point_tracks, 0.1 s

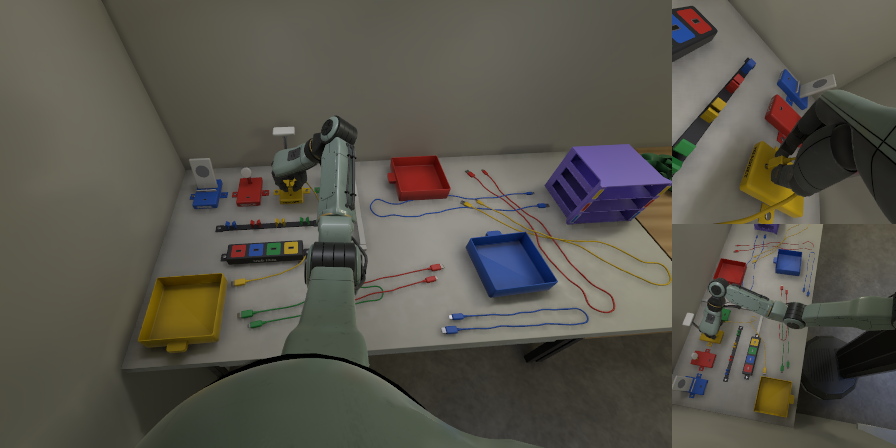R -137 -110 942, -9 42 90, -99 -9 -6, 0, tips 17 43 149, 22 69 151, 8 54 76, -14 52 67. Base. Head -17 51. Camera 721, 0 -62 -78
0: (287.4, 162.6, 0.834)
1: (292.6, 186.8, 0.942)
2: (285.9, 186.1, 0.941)
3: (0.017, 0.043, 0.149)
4: (0.022, 0.069, 0.151)
5: (0.008, 0.054, 0.076)
6: (-0.014, 0.052, 0.067)
base: (0.000, 0.000, 0.000)
head: (-0.298, 0.899)

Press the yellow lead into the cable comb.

0: (287.2, 164.0, 0.836)
1: (292.6, 187.9, 0.945)
2: (285.8, 187.2, 0.944)
3: (0.021, 0.067, 0.140)
4: (0.026, 0.044, 0.141)
6: (-0.013, 0.052, 0.067)
head: (-0.295, 0.898)
